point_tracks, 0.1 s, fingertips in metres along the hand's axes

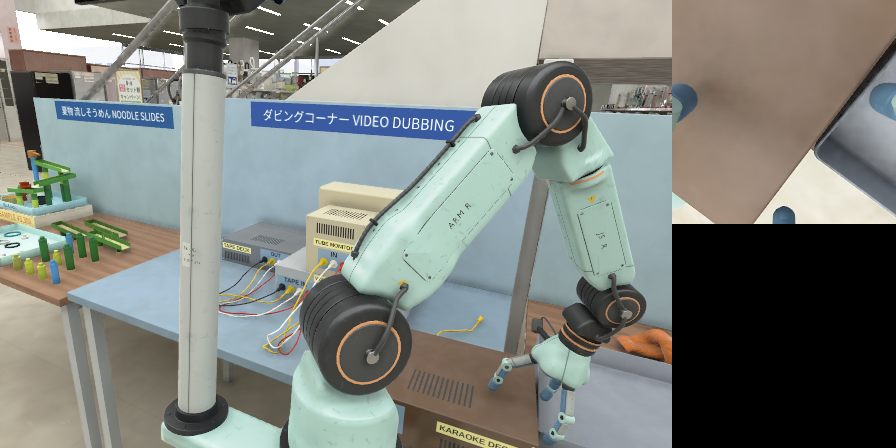R 361 335 744, -32 86 39, 86 44 -27, 118, tips 0 -67 147, 58 33 147, -58 33 147. Base. Camera 622, 4 -96 -29
0: (564.3, 355.9, 0.697)
1: (493.3, 382.8, 0.763)
2: (566.9, 424.7, 0.725)
3 thumb: (0.000, -0.067, 0.147)
4 index: (0.058, 0.033, 0.147)
5 middle: (-0.058, 0.033, 0.147)
base: (0.000, 0.000, 0.000)

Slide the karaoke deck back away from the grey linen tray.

0: (559.5, 354.8, 0.700)
1: (489.1, 381.6, 0.766)
2: (562.5, 423.4, 0.728)
4 index: (0.059, 0.033, 0.147)
5 middle: (-0.059, 0.033, 0.147)
